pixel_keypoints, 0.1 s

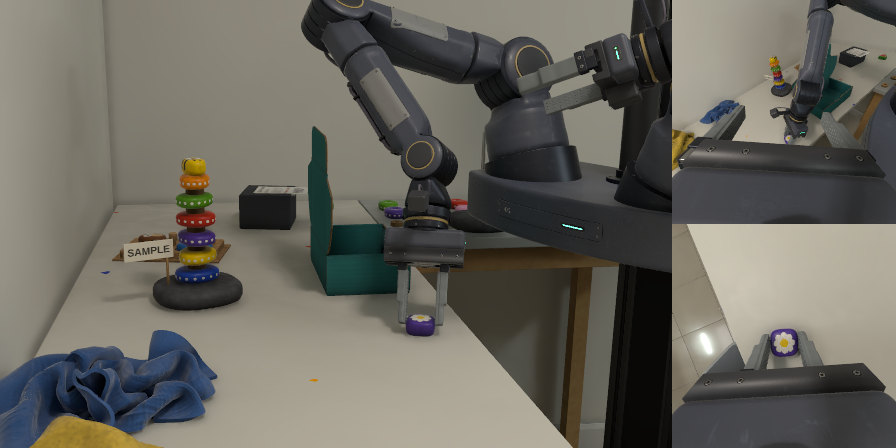R 118 128 1147, -8 97 -22, -99 -4 16, 40. L 263 -164 1050, -85 26 45, 49 9 87, 110. Base. Camera 407, 1 -97 -22

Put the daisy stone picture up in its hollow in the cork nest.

R587490496600615497564613496 L798258500716323500689289500 B500500500
